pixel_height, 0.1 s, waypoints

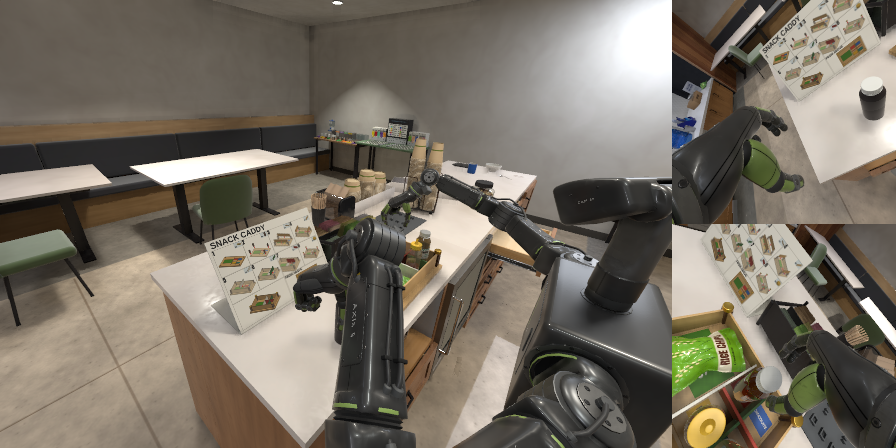R 261 472 1032, -1 100 -4, -98 0 17, 60, tips 15 9 124, 24 84 125, 6 84 125, -10 41 62, -22 40 56. L -10 386 414, 0 100 -1, 77 0 -63, 71, tips 15 -4 125, 24 -90 125, 7 -90 125, -10 -41 66, -22 -39 59. Base. Camera 888, 2 43 90, 100 -4 0

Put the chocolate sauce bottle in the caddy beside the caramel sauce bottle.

R394217445500500500499t500500500m500501500r500500501l500500502 L322313502500500500501t500500500i500499500m500500500r500500500l500500500 B500500500
